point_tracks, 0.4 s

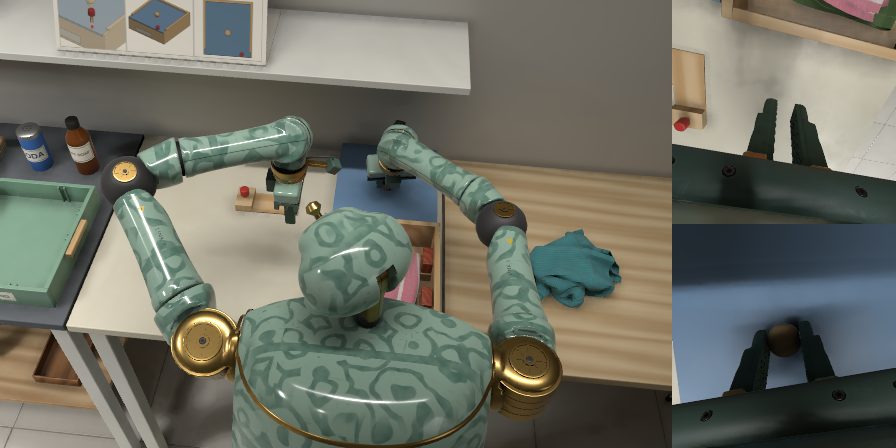R 122 -100 1598, -3 29 96, 100 -4 5, 29. L -92 -21 1379, -3 64 77, -11 76 -64, 15. Base. Camera 1213, 2 -64 -77
0: (392.0, 162.0, 1.483)
1: (376.0, 181.5, 1.597)
2: (396.5, 180.7, 1.599)
10: (288.9, 172.1, 1.286)
11: (289.0, 219.3, 1.368)
12: (291.6, 206.4, 1.390)
base: (0.000, 0.000, 0.000)

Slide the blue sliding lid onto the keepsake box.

0: (393.0, 153.0, 1.458)
1: (378.8, 173.2, 1.572)
2: (395.6, 172.6, 1.574)
10: (288.8, 172.2, 1.286)
11: (289.0, 219.4, 1.367)
12: (291.6, 206.5, 1.390)
